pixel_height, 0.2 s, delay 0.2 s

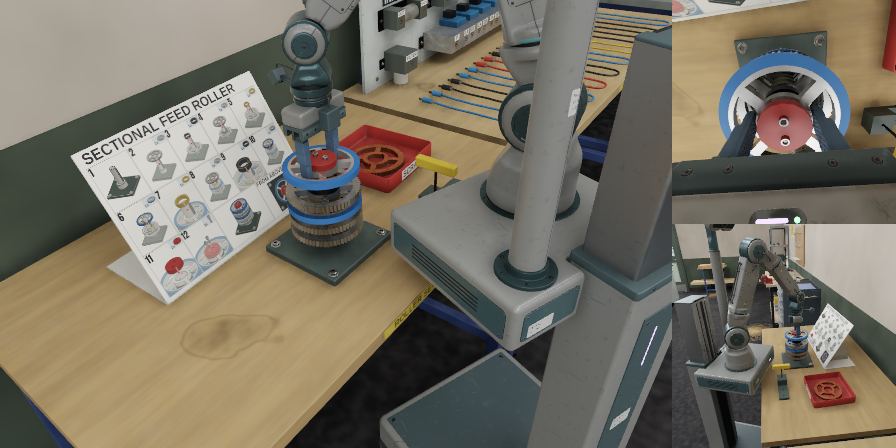R -65 494 860, 0 100 0, 64 0 77, 61. Base. Camera 682, -4 59 80, 100 7 0

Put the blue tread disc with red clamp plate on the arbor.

R319167176500500500490 B500500500
